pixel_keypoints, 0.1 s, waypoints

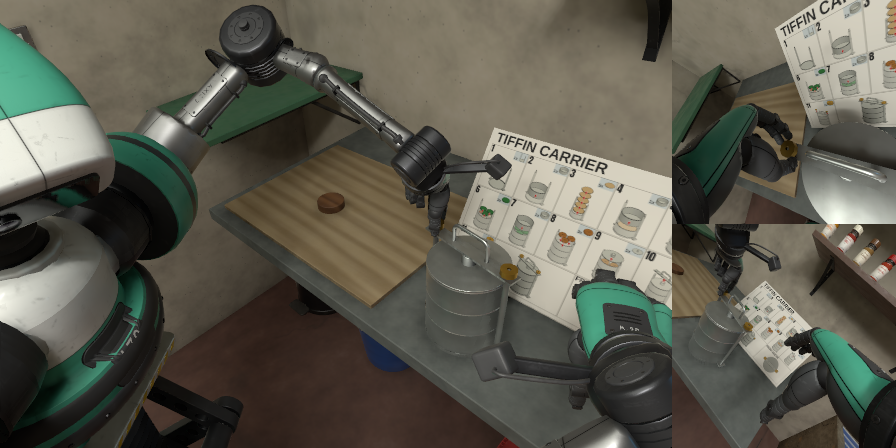R 264 128 498, 24 50 83, 30 -85 43, 96, tips 15 -12 123, 21 106 124, 4 106 125, -13 107 122, -28 104 102. L 174 -6 808, 12 77 63, -23 64 -74, 26, tips 15 -26 125, 24 -66 126, 6 -66 125, -10 -40 63, -21 -39 57. Base. Camera 706, -10 -79 -60

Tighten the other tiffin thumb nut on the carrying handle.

R771616502738758501746603501t500500500i500500500r500500500 L601408498600501508596488490t502478493i498512497m500510496r500500500l500500500
